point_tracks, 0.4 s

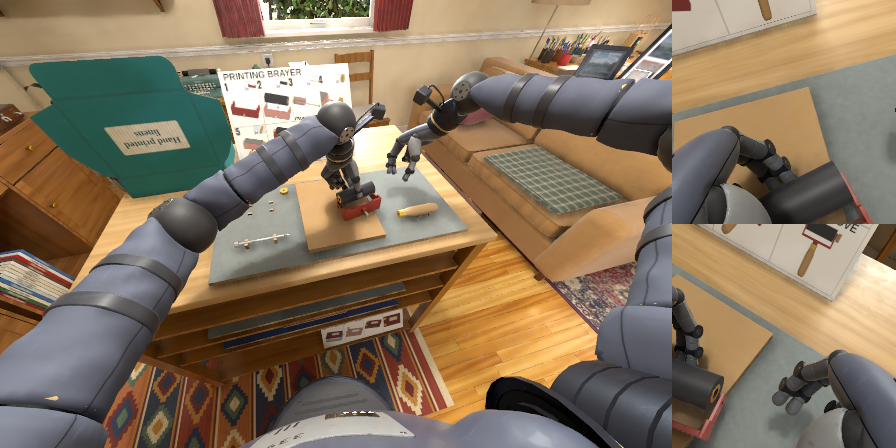R 170 -139 605, -21 88 43, -40 -48 78, 43, tips 15 18 125, 24 76 126, 7 75 125, -10 40 66, -21 40 59. L 50 -86 600, 42 74 53, 41 37 -83, 32, tips 15 -24 124, 24 -71 125, 6 -70 125, -10 -43 56, -22 -42 51. Head -8 49. Camera 469, 0 -67 -75
0: (414.3, 123.9, 0.552)
1: (405.5, 175.0, 0.580)
2: (391.1, 167.9, 0.629)
3: (0.015, 0.018, 0.125)
4: (0.024, 0.076, 0.126)
5: (0.007, 0.075, 0.125)
6: (-0.010, 0.040, 0.066)
7: (-0.021, 0.040, 0.059)
10: (335.1, 150.0, 0.536)
11: (358.5, 193.3, 0.578)
12: (349.2, 188.5, 0.621)
13: (0.015, -0.024, 0.124)
14: (0.024, -0.071, 0.125)
15: (0.006, -0.070, 0.125)
16: (-0.010, -0.043, 0.056)
17: (-0.022, -0.042, 0.051)
head: (-0.144, 0.850)

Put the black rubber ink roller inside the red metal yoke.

0: (414.3, 123.9, 0.553)
1: (405.4, 175.0, 0.580)
2: (391.0, 167.9, 0.629)
5: (0.007, 0.076, 0.126)
6: (-0.010, 0.040, 0.065)
7: (-0.022, 0.040, 0.059)
10: (336.6, 155.4, 0.548)
11: (356.7, 197.4, 0.597)
12: (350.1, 193.7, 0.628)
13: (0.017, -0.051, 0.115)
14: (0.022, -0.056, 0.121)
15: (0.006, -0.057, 0.120)
16: (-0.010, -0.042, 0.056)
